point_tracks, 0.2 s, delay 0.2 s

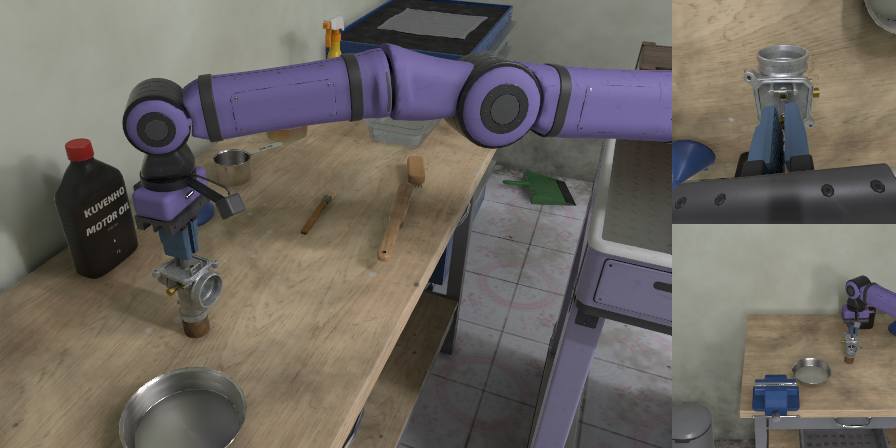R -212 30 811, 0 84 54, -35 51 -79, 6. Camera 622, -1 -84 -55
0: (166.4, 166.4, 0.746)
1: (185.2, 239.4, 0.821)
2: (174.6, 249.8, 0.800)

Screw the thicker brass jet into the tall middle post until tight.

0: (167.1, 166.9, 0.746)
1: (188.5, 242.5, 0.816)
2: (172.1, 247.6, 0.806)
